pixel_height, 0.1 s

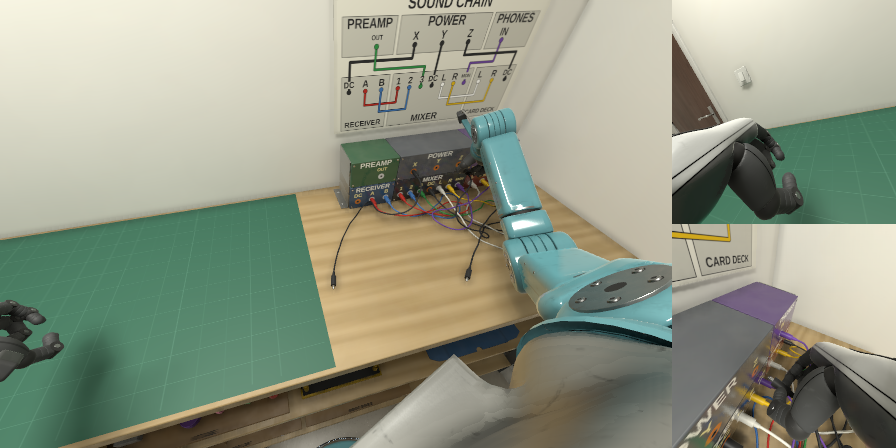R 372 411 611, -25 90 37, 96 17 23, 0, tips 22 38 105, 19 57 107, 7 45 63. L -444 390 158, 3 88 47, 76 29 -58, 12, tips 17 -28 107, 17 -66 108, 6 -44 74. Base. Head -33 45. Camera 509, 0 71 71, 100 0 0

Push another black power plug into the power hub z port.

R463173095501499500500t501524482i506476480m500500500 L050328119500500500499t499500500i500500500m500500500 B500500500 E499500
